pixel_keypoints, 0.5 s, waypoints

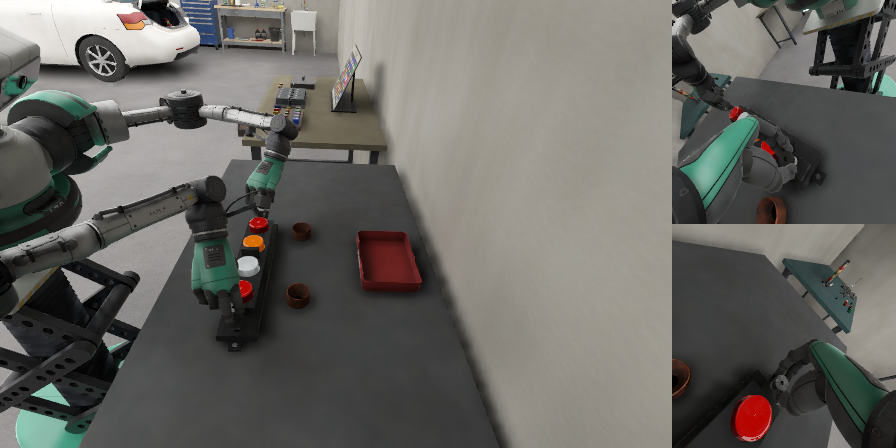R -195 157 641, -3 81 58, 33 56 -76, 16, tips 14 30 124, 23 62 125, 5 61 125, -10 42 56, -22 41 51. L -204 -45 921, -4 81 58, 46 -50 73, 16, tips 17 -31 124, 24 -61 125, 5 -63 125, -10 -42 56, -22 -41 51. Base. Camera 596, 5 -81 -58

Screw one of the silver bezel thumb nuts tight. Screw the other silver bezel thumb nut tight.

R388551500388614491407629509t501494500i500505500m500505500r500499500l500500500 L422415498424468504426481494t500505500i499494500m500495500r501501501l500500500 B500500500
